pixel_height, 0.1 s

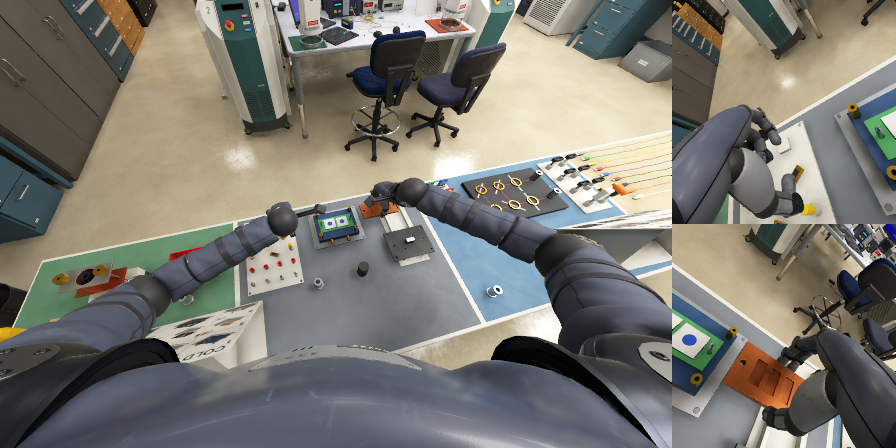R 149 630 452, 0 100 0, -25 0 97, 50, tips 15 14 124, 24 79 126, 6 79 125, -10 41 57, -21 41 52. L -156 647 390, -2 100 2, 37 3 -93, 23, tips 17 -20 106, 17 -73 107, 6 -43 74, -10 -41 66, -21 -39 60. Base. Head 0 59. Camera 735, 0 85 52, 100 0 0

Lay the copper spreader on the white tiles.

R364207108500499500485t502531493i499485498m500484496r499501499l500501499 L276229081499493499501t500500500i500500501m500500500r500500500l500500500 B500500500
